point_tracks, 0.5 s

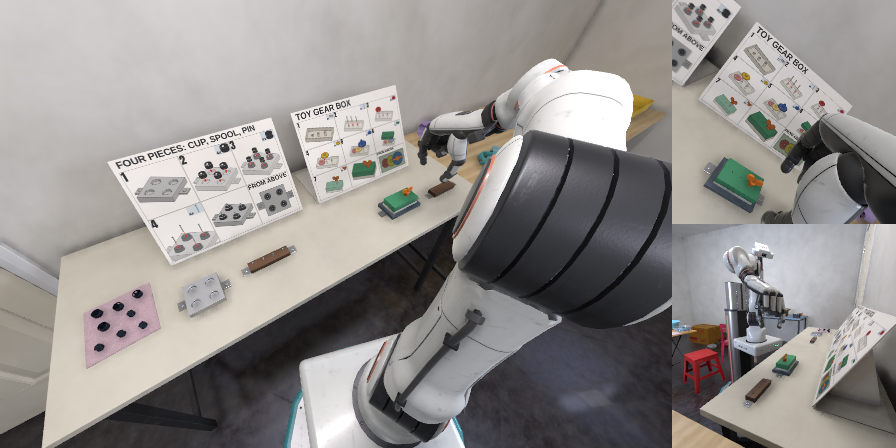R 274 -157 704, 1 59 81, -49 -70 51, 37, tips 21 26 176, 22 107 178, 9 62 105, -14 57 94, -30 56 84. Base. Head -15 49. Camera 622, 0 -66 -75
0: (448.4, 128.3, 0.607)
1: (440.3, 172.7, 0.690)
2: (426.1, 160.7, 0.719)
3: (0.021, 0.026, 0.176)
4: (0.022, 0.107, 0.178)
5: (0.009, 0.062, 0.105)
6: (-0.014, 0.057, 0.094)
7: (-0.030, 0.056, 0.084)
base: (0.000, 0.000, 0.000)
head: (-0.254, 0.850)

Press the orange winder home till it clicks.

0: (457.2, 124.3, 0.585)
1: (447.9, 171.0, 0.666)
2: (432.8, 158.8, 0.696)
4: (0.021, 0.107, 0.178)
6: (-0.014, 0.056, 0.093)
